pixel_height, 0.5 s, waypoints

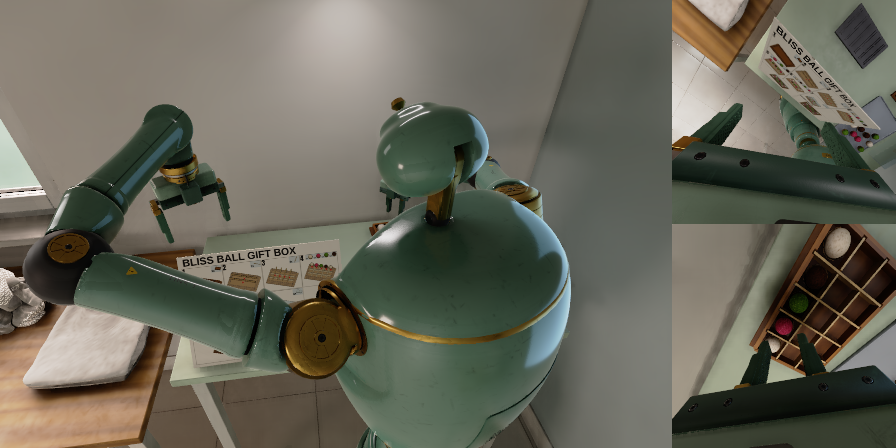R 188 785 1100, -1 100 0, 80 1 -60, 38. L -303 458 610, 0 100 0, 81 0 58, 110. Base. Camera 891, -2 61 79, 100 3 0

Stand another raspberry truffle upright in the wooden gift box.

R394206121499500501500 L198224433 B499499500
